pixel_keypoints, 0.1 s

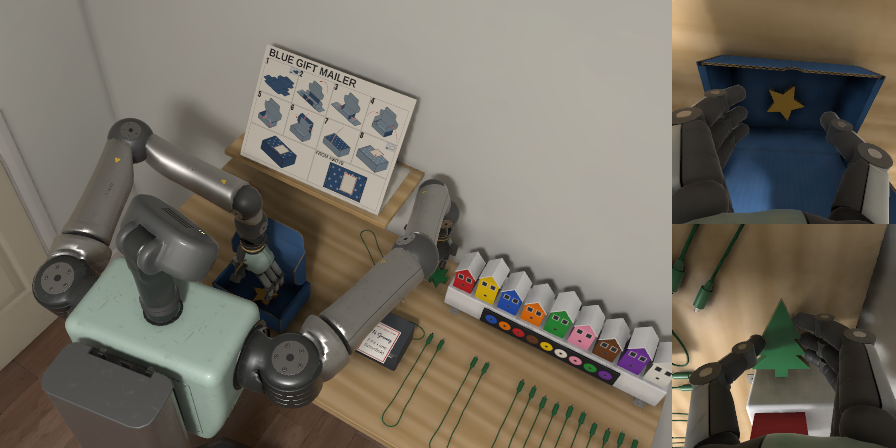R 262 125 1779, -3 65 76, 48 -66 58, 36, tips 0 -29 144, 23 19 145, 0 24 146, -23 29 147. L -205 149 1658, -3 66 75, -86 -41 32, 79, tips 0 49 145, 23 -47 147, 0 -47 147, -23 -47 147. Base. Camera 2243, 3 -66 -75

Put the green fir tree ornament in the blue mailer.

R601511483592561486598545481t500511497i500500500m500495499r500487497 L418541500t500500500i500500500m500500500r500500500
